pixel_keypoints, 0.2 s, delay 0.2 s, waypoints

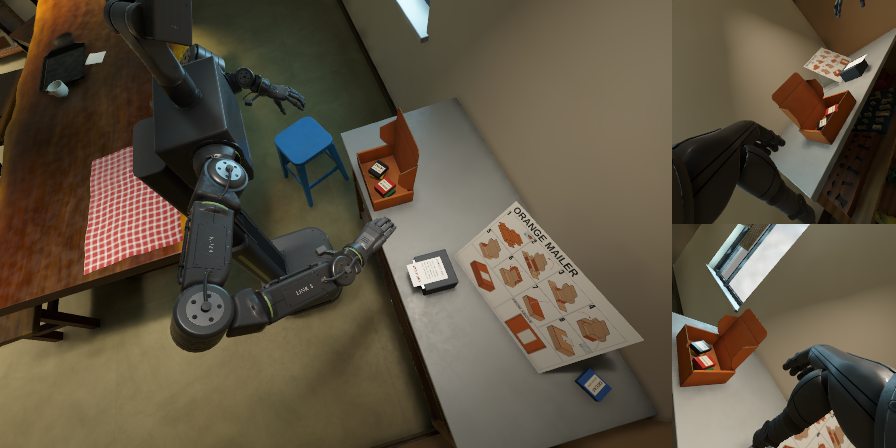R 108 31 867, 40 6 92, 49 -86 -16, 78, tips 13 -6 104, 18 84 106, 3 85 106, -11 85 102, -23 85 88. L -168 -445 1241, 49 45 74, -84 2 54, 78, tips 13 6 105, 17 -84 106, 3 -85 105, -11 -85 102, -23 -84 88. Base. Camera 1119, -14 -42 -89

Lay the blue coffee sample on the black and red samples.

R524515498528542499549492499t500500500i500500500m500500500r500500500l500499500 L437293498446334501467325495t500500500m500500501r500500500l500500500 B495479520
